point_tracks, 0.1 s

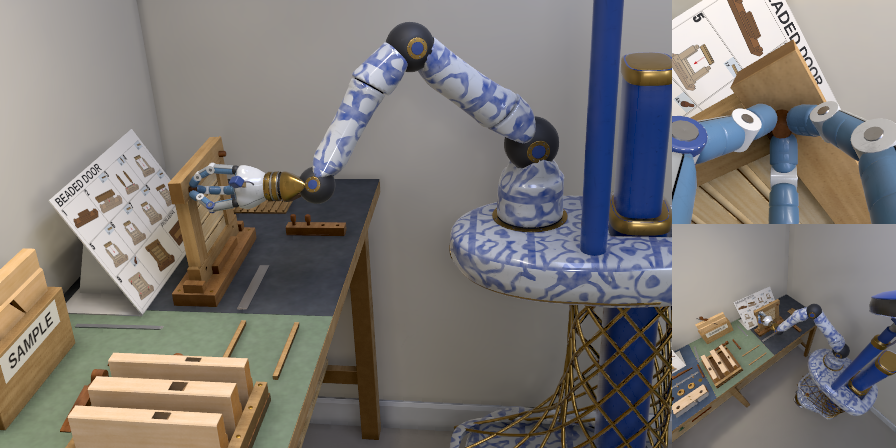R -284 -72 1738, -98 2 21, 10 -83 55, 9, tips 0 -14 146, 10 5 146, -10 6 146. Base. Camera 908, -8 -90 -43
0: (252.4, 186.1, 1.713)
1: (194.9, 193.5, 1.730)
2: (197.5, 182.2, 1.746)
3: (0.000, -0.014, 0.146)
4: (0.010, 0.005, 0.146)
5: (-0.010, 0.006, 0.146)
base: (0.000, 0.000, 0.000)

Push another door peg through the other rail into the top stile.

0: (252.3, 186.2, 1.713)
1: (195.2, 191.9, 1.733)
2: (197.0, 184.0, 1.744)
3: (0.000, -0.004, 0.141)
4: (-0.001, -0.003, 0.139)
5: (0.002, -0.003, 0.138)
